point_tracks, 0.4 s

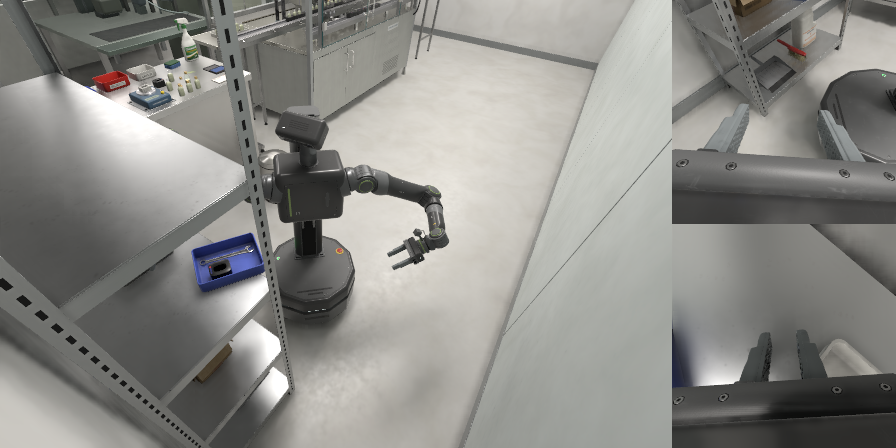R -553 123 954, -8 99 8, -96 -6 -29, 26. L 238 153 1378, -87 46 20, -11 -57 81, 71. Camera 1810, 3 -70 -71
0: (146.1, 224.2, 0.944)
1: (153.3, 265.3, 0.960)
2: (135.7, 265.1, 0.947)
10: (418.0, 246.8, 1.353)
11: (389.1, 252.4, 1.415)
12: (394.6, 266.8, 1.341)

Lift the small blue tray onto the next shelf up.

0: (149.7, 221.2, 0.951)
1: (158.4, 262.0, 0.966)
2: (141.0, 262.2, 0.954)
10: (407.5, 251.6, 1.310)
11: (377.6, 256.3, 1.368)
12: (380.9, 267.9, 1.285)
